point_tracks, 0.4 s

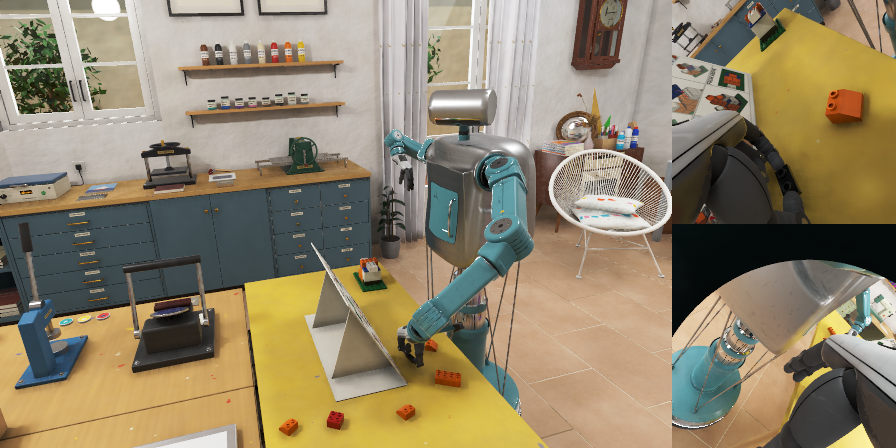R 316 -178 1896, 4 94 32, 25 30 -92, 96, tips 15 -12 123, 21 106 124, 4 106 125. L 206 377 1157, 5 94 33, 42 28 -86, 15, tips 17 -25 107, 17 -67 108, 6 -44 67. Base. Camera 756, -5 -94 -33
0: (404.9, 157.5, 1.857)
1: (399.6, 181.1, 1.950)
2: (409.9, 186.6, 1.843)
3: (0.015, -0.012, 0.123)
4: (0.021, 0.106, 0.124)
5: (0.004, 0.106, 0.125)
10: (409.8, 321.4, 1.118)
11: (413.0, 362.6, 1.142)
12: (405.6, 355.4, 1.173)
13: (0.017, -0.025, 0.107)
14: (0.017, -0.067, 0.108)
15: (0.006, -0.044, 0.067)
base: (0.000, 0.000, 0.000)

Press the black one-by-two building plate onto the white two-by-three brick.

10: (407.5, 311.4, 1.131)
11: (409.3, 350.8, 1.162)
12: (404.8, 346.9, 1.179)
13: (0.017, -0.030, 0.105)
14: (0.018, -0.061, 0.106)
15: (0.006, -0.044, 0.064)
